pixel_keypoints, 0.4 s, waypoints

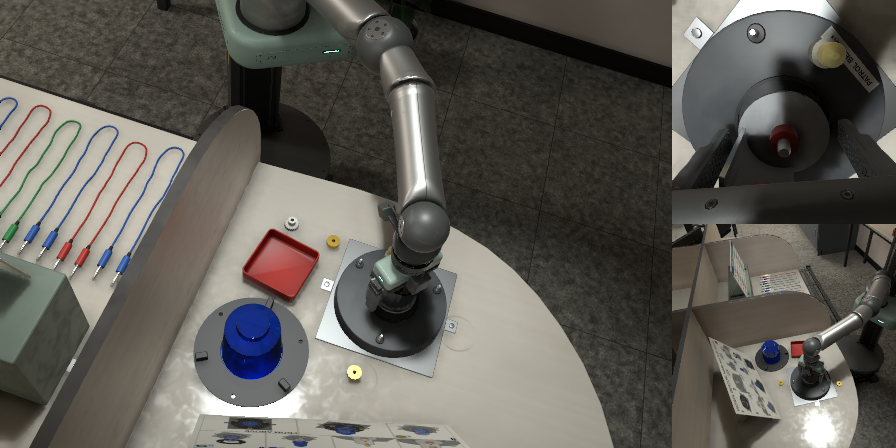R 107 119 1241, -12 51 85, 84 -41 36, 95. Base. Camera 1169, 12 -51 -85

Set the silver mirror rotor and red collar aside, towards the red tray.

R572551499541611505575583494 B500500500
